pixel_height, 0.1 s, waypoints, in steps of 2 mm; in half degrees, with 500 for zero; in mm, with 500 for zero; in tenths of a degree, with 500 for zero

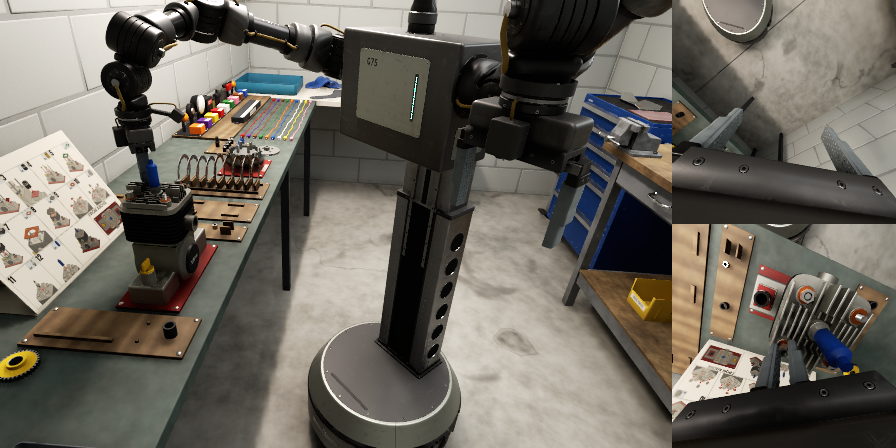R -404 377 859, 0 100 0, 50 0 -87, 12. L 202 215 427, 0 100 0, 63 0 -78, 110. Base. Camera 1442, 2 49 87, 100 -5 0

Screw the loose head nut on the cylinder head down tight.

R145175533500499500509 L502213613 B500500500
